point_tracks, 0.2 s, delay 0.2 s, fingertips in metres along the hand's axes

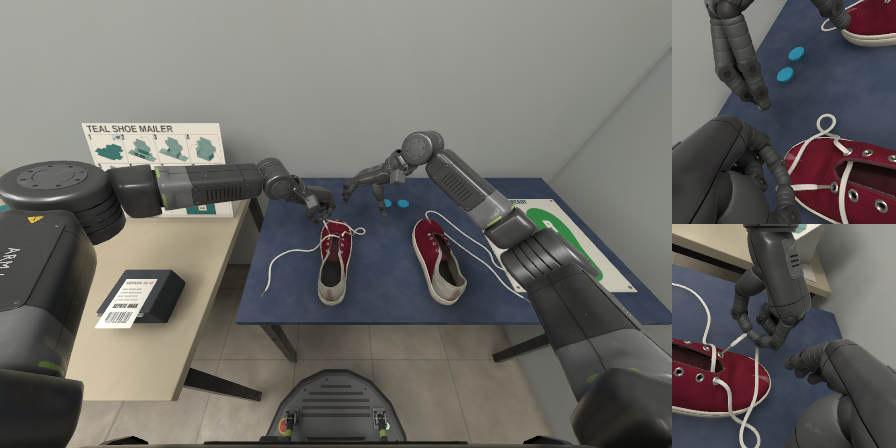R 80 -53 640, -4 71 70, -88 -36 31, 96, tips 15 -12 123, 21 106 124, 4 106 125, -13 107 122, -27 102 104. L -39 -12 672, 7 70 71, -70 54 -47, 0, tips 18 -39 107, 20 -51 108, 7 -44 68, -10 -42 60, -21 -40 55. Base. Head 0 46. Camera 601, 0 -65 -76
0: (369.0, 167.4, 0.556)
1: (382.1, 211.5, 0.622)
2: (344.7, 198.1, 0.659)
3 thumb: (0.015, -0.012, 0.123)
4 index: (0.021, 0.106, 0.124)
5 middle: (0.004, 0.106, 0.125)
6 ring: (-0.013, 0.107, 0.122)
7 little: (-0.027, 0.102, 0.104)
10: (317.1, 186.2, 0.587)
11: (319.5, 220.6, 0.668)
12: (324.4, 217.1, 0.677)
13 thumb: (0.018, -0.039, 0.107)
14 index: (0.020, -0.051, 0.108)
15 middle: (0.007, -0.044, 0.068)
16 ring: (-0.010, -0.042, 0.060)
17 little: (-0.021, -0.040, 0.055)
base: (0.000, 0.000, 0.000)
head: (-0.001, 0.800)

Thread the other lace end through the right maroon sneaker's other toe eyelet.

3 thumb: (0.016, -0.012, 0.123)
5 middle: (0.004, 0.105, 0.125)
7 little: (-0.028, 0.104, 0.102)
10: (317.9, 188.1, 0.588)
11: (320.3, 222.3, 0.669)
12: (325.1, 218.7, 0.678)
13 thumb: (0.018, -0.042, 0.106)
14 index: (0.020, -0.048, 0.106)
17 little: (-0.021, -0.040, 0.054)
